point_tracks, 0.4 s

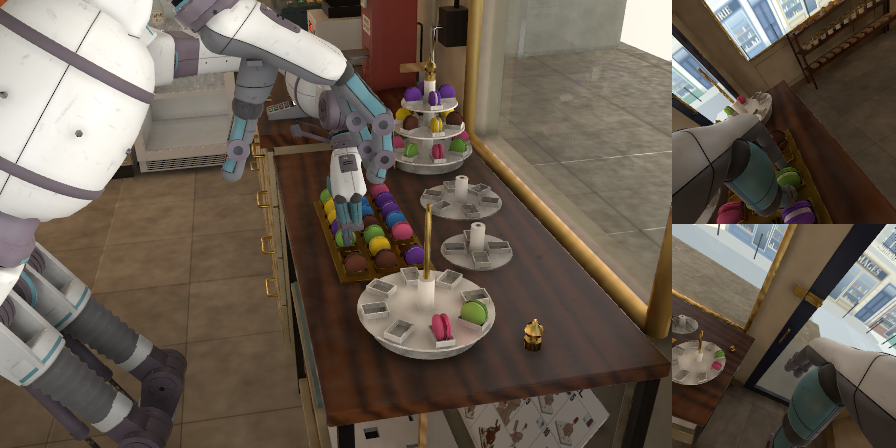R -33 -62 668, 3 88 48, 100 -4 1, 119, tips 21 -14 152, 30 130 154, 6 130 155. L 20 15 1363, 3 88 47, -18 -46 87, 15, tips 21 -33 153, 23 -83 155, 9 -54 93. Base. Camera 1563, -4 -88 -47
0: (295.6, 41.3, 0.611)
1: (233.4, 164.2, 0.667)
2: (371.3, 158.8, 0.669)
3: (0.021, -0.014, 0.152)
4: (0.030, 0.130, 0.154)
5: (0.006, 0.130, 0.155)
10: (343.0, 177.1, 1.307)
11: (343.0, 226.4, 1.379)
12: (346.3, 234.4, 1.348)
13: (0.021, -0.033, 0.153)
14: (0.023, -0.083, 0.155)
15: (0.009, -0.054, 0.093)
base: (0.000, 0.000, 0.000)

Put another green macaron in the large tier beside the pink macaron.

0: (295.9, 41.5, 0.611)
1: (233.6, 164.3, 0.667)
2: (371.5, 159.0, 0.669)
10: (343.1, 176.8, 1.307)
11: (343.5, 227.2, 1.375)
12: (346.0, 233.1, 1.352)
13: (0.021, -0.039, 0.153)
14: (0.024, -0.076, 0.155)
